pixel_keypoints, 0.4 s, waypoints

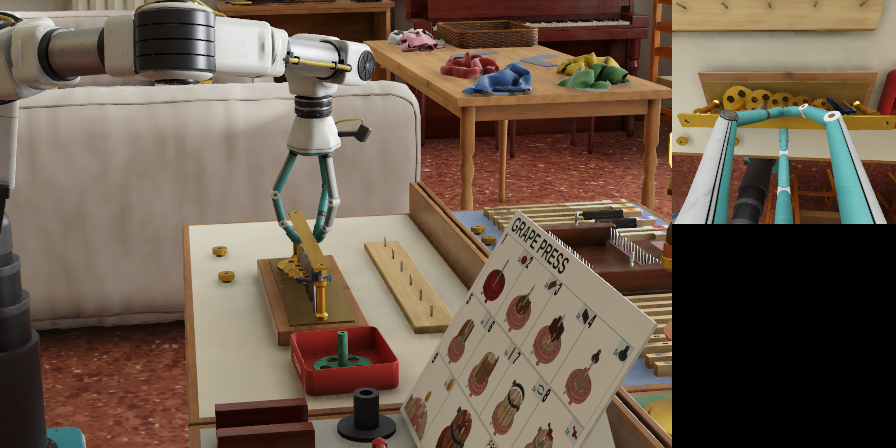R -34 20 1838, 1 95 31, -37 29 -88, 13, tips 0 -5 198, 4 1 199, -25 14 199. Camera 616, -2 -97 -26

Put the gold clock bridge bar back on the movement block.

R477413501480515498475521504t500514494i479489490m522487492
